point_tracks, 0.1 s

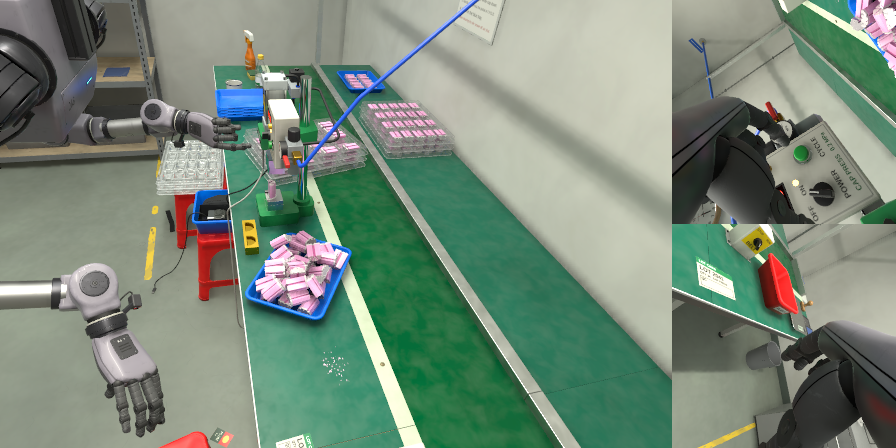R -360 321 748, -18 96 21, 88 26 -41, 96, tips 15 -12 123, 26 105 124, 5 106 125, -16 106 122, -40 102 103. L -258 -243 1156, 88 -14 46, -45 -58 68, 51, tips 15 -1 124, 25 -92 126, 5 -44 74, -11 -40 66, -27 -38 59. Base. Camera 912, 8 -78 -61
0: (137.3, 343.7, 0.723)
1: (109.7, 391.2, 0.772)
2: (154.4, 419.6, 0.725)
3: (0.015, -0.012, 0.123)
4: (0.026, 0.105, 0.124)
5: (0.005, 0.106, 0.125)
6: (-0.016, 0.106, 0.122)
7: (-0.040, 0.102, 0.103)
10: (195.2, 136.3, 1.101)
11: (236.6, 128.5, 1.180)
12: (244.3, 140.0, 1.132)
13: (0.015, -0.001, 0.124)
14: (0.025, -0.092, 0.126)
15: (0.005, -0.044, 0.074)
16: (-0.011, -0.040, 0.066)
17: (-0.027, -0.038, 0.059)
base: (0.000, 0.000, 0.000)

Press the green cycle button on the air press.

0: (136.9, 344.1, 0.722)
1: (109.2, 391.7, 0.771)
2: (154.0, 420.1, 0.724)
10: (195.5, 136.6, 1.102)
11: (237.0, 129.1, 1.181)
12: (244.6, 140.6, 1.133)
14: (0.025, -0.091, 0.125)
15: (0.005, -0.043, 0.073)
16: (-0.011, -0.041, 0.065)
17: (-0.027, -0.038, 0.060)
